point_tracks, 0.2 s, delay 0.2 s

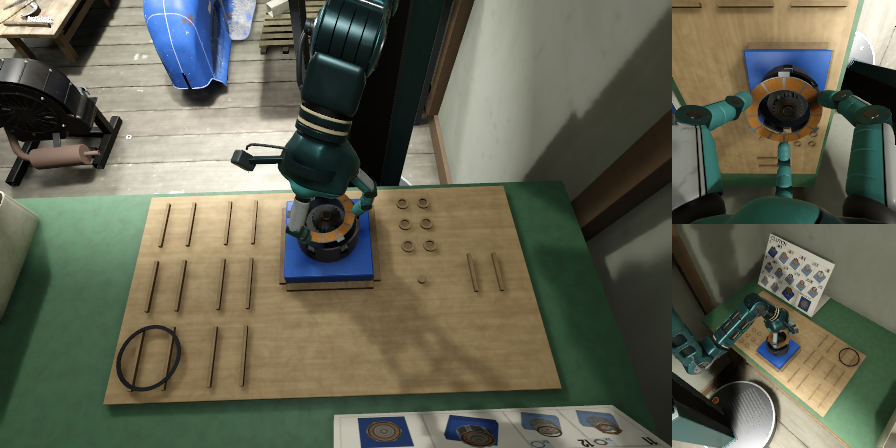R -20 -23 549, 0 47 88, 47 -78 41, 87, tips 0 -50 152, 46 26 152, -46 26 153. Base. Camera 1450, -1 -46 -89
0: (317.8, 157.3, 0.443)
1: (303.1, 236.1, 0.527)
2: (338.3, 181.3, 0.571)
3: (0.000, -0.050, 0.152)
4: (0.046, 0.026, 0.152)
5: (-0.046, 0.026, 0.153)
base: (0.000, 0.000, 0.000)

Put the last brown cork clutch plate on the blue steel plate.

0: (321.6, 162.1, 0.461)
1: (309.7, 233.5, 0.549)
2: (338.8, 187.3, 0.586)
3: (0.000, -0.039, 0.151)
4: (0.025, 0.014, 0.148)
5: (-0.025, 0.014, 0.149)
